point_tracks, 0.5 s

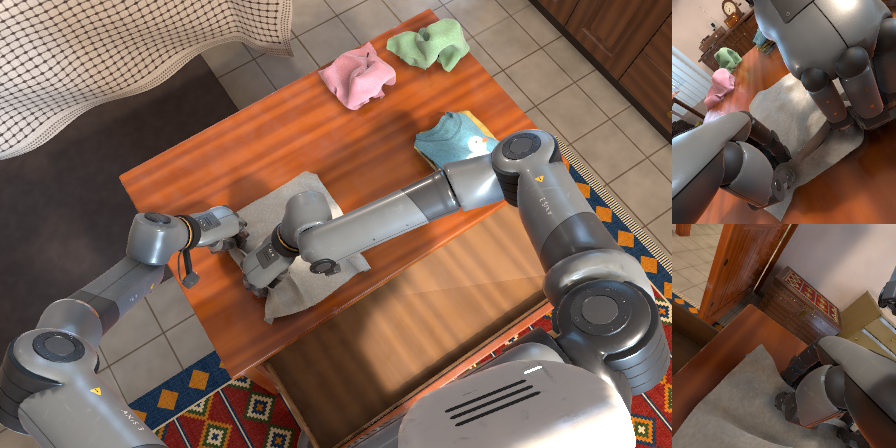R -126 117 1080, 1 36 93, -88 45 -16, 0, tips 17 47 120, 25 59 124, 6 56 124, -13 53 121. L -214 40 1120, 0 36 93, -77 60 -23, 0, tips 18 -46 120, 25 -61 124, 6 -59 124, -13 -54 121. Base. Camera 1834, -1 -36 -93
0: (262.4, 265.5, 0.968)
1: (275.2, 280.5, 1.081)
2: (266.1, 285.2, 1.078)
3: (0.017, 0.047, 0.120)
4: (0.025, 0.059, 0.124)
5: (0.006, 0.056, 0.124)
6: (-0.013, 0.053, 0.121)
10: (217.7, 221.4, 1.008)
11: (225.7, 245.9, 1.117)
12: (233.7, 239.9, 1.122)
13: (0.018, -0.046, 0.120)
14: (0.025, -0.061, 0.124)
15: (0.006, -0.059, 0.124)
16: (-0.013, -0.054, 0.121)
base: (0.000, 0.000, 0.000)

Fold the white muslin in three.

0: (263.4, 260.9, 0.951)
1: (271.8, 278.6, 1.064)
2: (262.5, 283.3, 1.059)
3: (0.021, 0.070, 0.108)
4: (0.023, 0.040, 0.116)
5: (0.006, 0.049, 0.120)
10: (223.0, 212.0, 0.988)
11: (226.5, 239.7, 1.095)
12: (235.1, 234.3, 1.101)
13: (0.021, -0.065, 0.109)
14: (0.023, -0.042, 0.117)
15: (0.006, -0.051, 0.121)
